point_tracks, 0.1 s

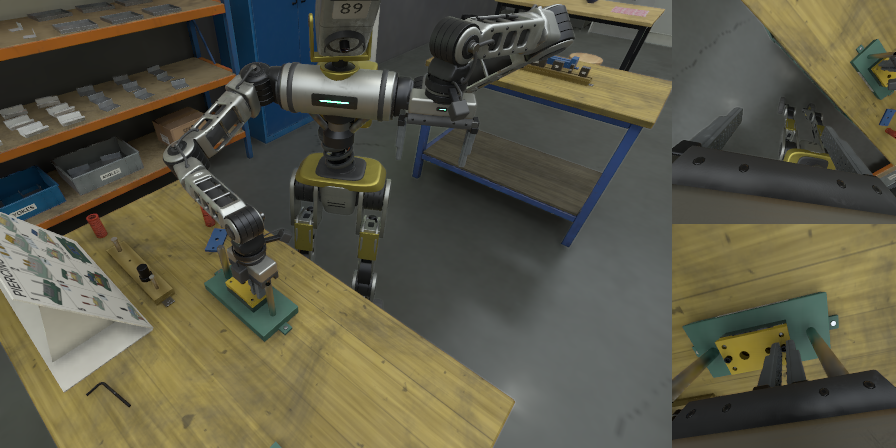R -182 156 873, -1 74 67, 76 45 -48, 8. L 184 -132 728, -1 74 67, -98 -13 13, 110. Base. Camera 776, 1 -74 -67
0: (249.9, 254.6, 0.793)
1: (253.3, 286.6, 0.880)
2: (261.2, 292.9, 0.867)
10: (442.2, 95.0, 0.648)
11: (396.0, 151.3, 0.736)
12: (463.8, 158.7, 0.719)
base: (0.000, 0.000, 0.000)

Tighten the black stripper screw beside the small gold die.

0: (249.5, 254.9, 0.792)
1: (255.8, 286.9, 0.879)
2: (258.0, 293.4, 0.865)
10: (442.2, 95.1, 0.648)
11: (396.0, 151.4, 0.736)
12: (463.8, 158.8, 0.719)
